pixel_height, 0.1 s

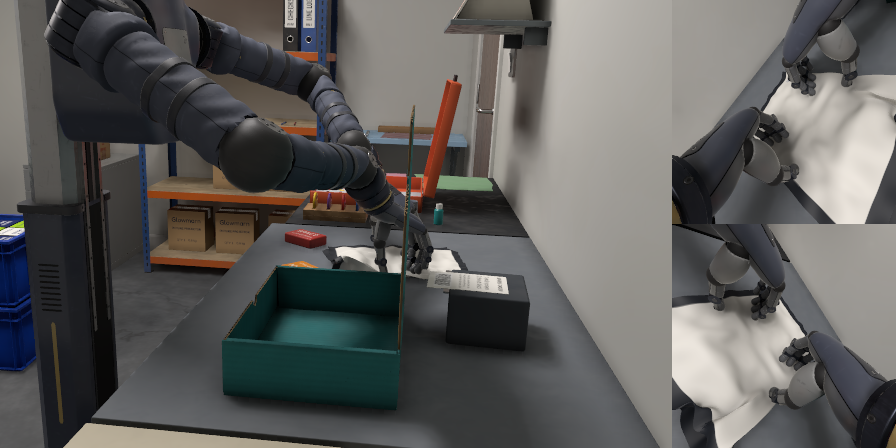R 125 370 1164, 1 100 0, 89 0 46, 43, tips 15 17 125, 21 74 125, 4 75 126, -12 74 122, -28 77 109. L 126 371 1294, 0 100 0, -88 0 48, 44, tips 14 -16 125, 21 -75 125, 4 -75 125, -12 -75 122, -28 -75 109. Base. Camera 386, 1 24 97, 100 -3 0

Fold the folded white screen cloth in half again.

R397268011500500501482t500506500i500495500m500494500r500494500l500495500 L391248011500500500483t500495500i500505500m500505500r500505500l500505500 B500500500
